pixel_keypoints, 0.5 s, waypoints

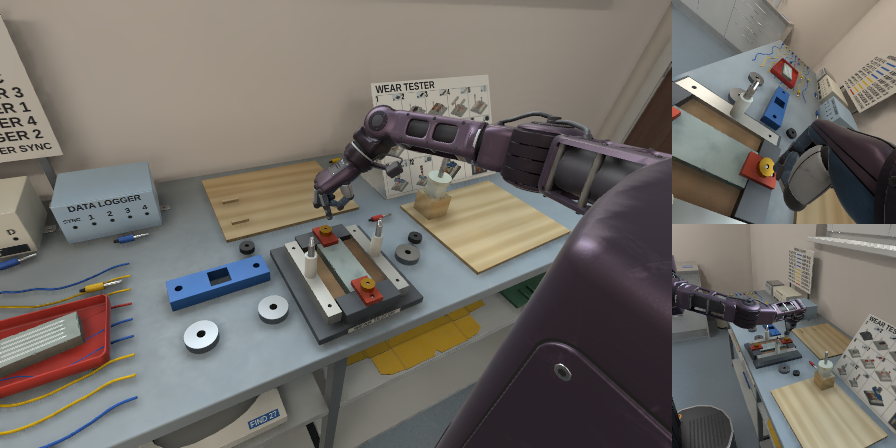R -12 -19 702, -7 79 61, -95 12 -27, 0, tips 18 37 68, 15 40 105, 5 37 62, -9 34 56, -19 32 50. Base. Camera 514, 7 -79 -61

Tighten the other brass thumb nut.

R493407491494486493486488491t500500500i500500500m500499500r501500500l500500501 B500500500
